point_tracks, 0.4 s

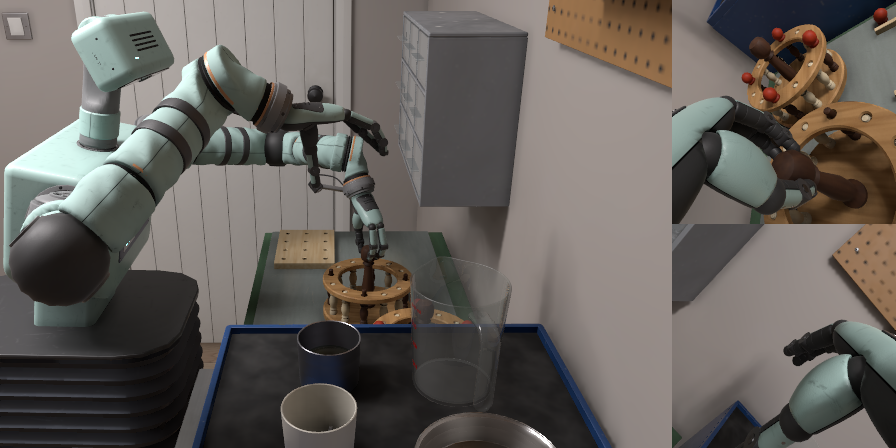R 15 -81 872, 43 80 43, 89 -46 -2, 81, tips 13 -10 103, 18 89 104, 3 90 105. L 64 56 1285, 0 92 40, -54 -33 77, 24, tips 14 -20 104, 20 -56 105, 4 -57 105. Base. Camera 710, 0 -92 -39
0: (306.9, 84.1, 0.821)
1: (313.5, 180.2, 0.873)
2: (379.3, 145.6, 0.872)
3: (0.013, -0.010, 0.103)
4: (0.018, 0.089, 0.104)
5: (0.003, 0.090, 0.105)
10: (368.4, 194.6, 1.237)
11: (360.7, 246.9, 1.302)
12: (373.5, 255.0, 1.268)
13: (0.014, -0.020, 0.104)
14: (0.020, -0.056, 0.105)
15: (0.004, -0.057, 0.105)
base: (0.000, 0.000, 0.000)

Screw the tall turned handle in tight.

0: (307.9, 84.4, 0.821)
1: (314.4, 180.5, 0.873)
2: (380.2, 145.9, 0.872)
10: (368.5, 194.5, 1.237)
11: (366.2, 245.9, 1.306)
12: (368.8, 256.2, 1.262)
13: (0.014, -0.018, 0.105)
14: (0.020, -0.058, 0.105)
15: (0.005, -0.059, 0.105)
